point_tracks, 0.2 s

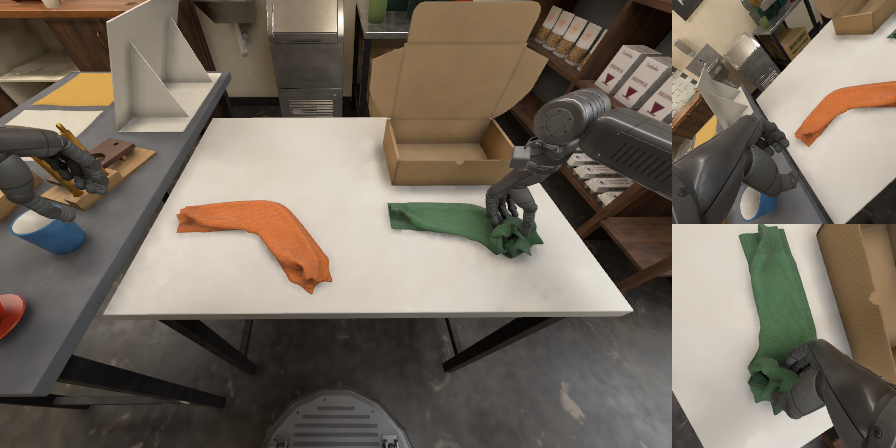R 368 9 529, 34 90 26, -41 -10 91, 27, tips 15 26 124, 21 68 125, 4 68 125, -12 64 121, -28 68 109. L -361 -35 361, 0 62 78, -21 77 -61, 39, tips 15 -20 124, 21 -74 125, 4 -73 126, -13 -74 122, -27 -76 109. Base. Head 0 43. Camera 424, 0 -62 -78
0: (502.6, 171.8, 0.498)
1: (525.0, 228.6, 0.508)
2: (501.4, 225.9, 0.550)
3: (0.015, 0.026, 0.124)
4: (0.021, 0.068, 0.125)
5: (0.004, 0.068, 0.125)
6: (-0.012, 0.064, 0.121)
7: (-0.028, 0.068, 0.109)
10: (-10.1, 118.5, 0.267)
11: (61.9, 213.9, 0.344)
12: (95.7, 184.5, 0.379)
13: (0.015, -0.020, 0.124)
14: (0.021, -0.074, 0.125)
15: (0.004, -0.073, 0.126)
16: (-0.013, -0.074, 0.122)
17: (-0.027, -0.076, 0.109)
base: (0.000, 0.000, 0.000)
head: (0.001, 0.752)

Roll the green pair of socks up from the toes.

0: (502.0, 169.6, 0.497)
1: (524.2, 226.7, 0.507)
2: (500.2, 223.9, 0.550)
4: (0.021, 0.068, 0.126)
6: (-0.012, 0.069, 0.122)
7: (-0.028, 0.071, 0.109)
10: (-9.4, 118.5, 0.268)
11: (62.2, 213.8, 0.344)
12: (96.0, 184.5, 0.380)
14: (0.021, -0.073, 0.125)
15: (0.004, -0.074, 0.125)
16: (-0.012, -0.074, 0.121)
